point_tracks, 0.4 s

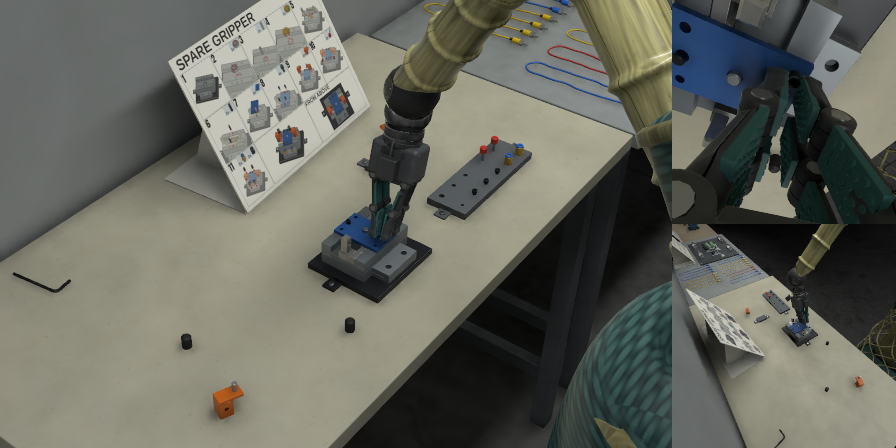R 81 2 1714, -16 90 40, 86 32 -38, 8. Base. Camera 1164, 0 -78 -63
0: (398.2, 156.0, 1.665)
1: (377.3, 221.5, 1.719)
2: (392.3, 227.0, 1.708)
base: (0.000, 0.000, 0.000)

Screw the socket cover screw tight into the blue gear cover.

0: (403.9, 162.0, 1.654)
1: (378.9, 216.3, 1.731)
2: (380.5, 223.9, 1.716)
